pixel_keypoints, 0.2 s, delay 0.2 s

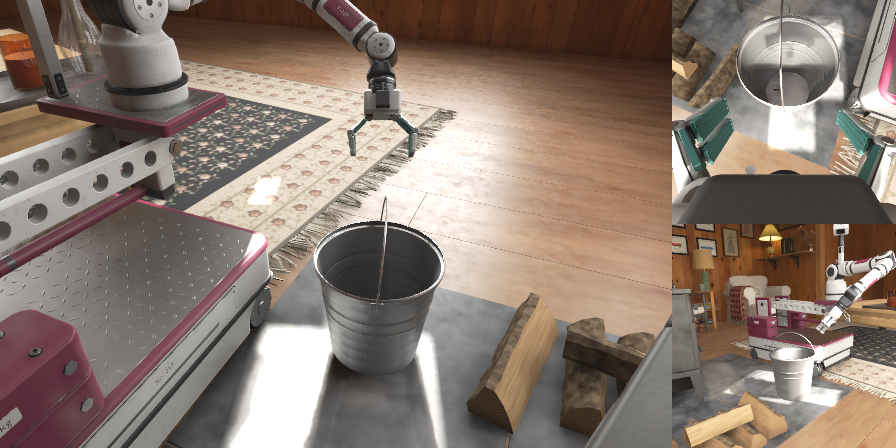R 105 -156 1089, -1 99 -11, -100 0 6, 120. Camera 886, 0 -83 -55

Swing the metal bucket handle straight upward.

done
